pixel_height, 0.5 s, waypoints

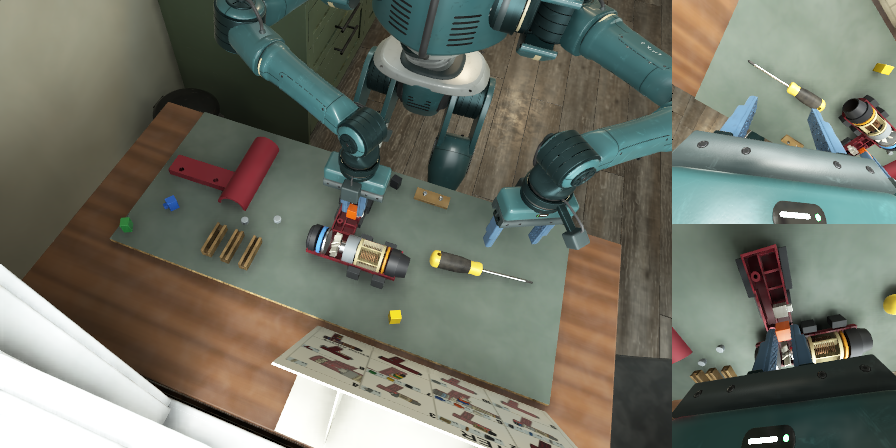R 59 747 507, 0 100 0, 94 0 -33, 19. L 327 683 407, -1 100 0, -100 -1 -9, 72. Base. Camera 839, 3 85 53, 100 -3 0

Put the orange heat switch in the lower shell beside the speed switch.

R352209080499501498495 B500500500
